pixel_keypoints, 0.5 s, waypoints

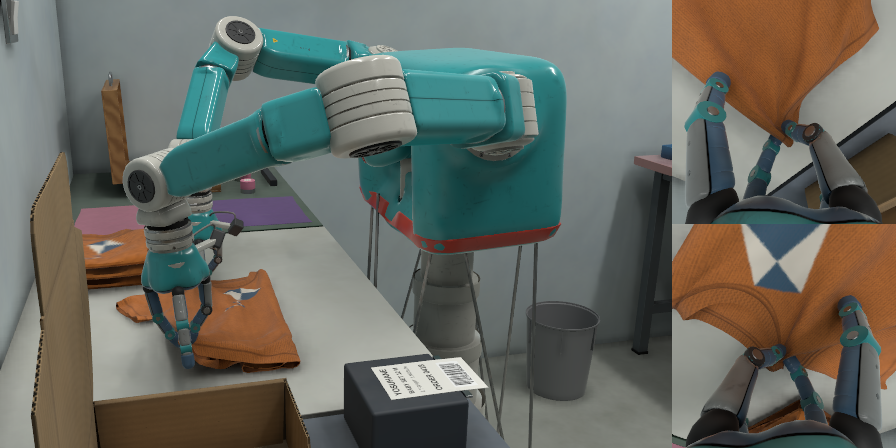R -240 96 1304, 1 96 28, -97 8 -24, 0, tips 0 -6 124, 76 0 122, 0 8 123, -75 0 122. L -200 148 979, 8 95 30, 97 -15 21, 0, tips 0 5 124, 75 0 122, 0 -7 126, -75 0 122. Base. Camera 484, 0 -96 -28

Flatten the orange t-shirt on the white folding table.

R361472497t500528477i500500500m500463466r499500500 L342486494371610496357615496t500470475i501500500m500542458r499500500
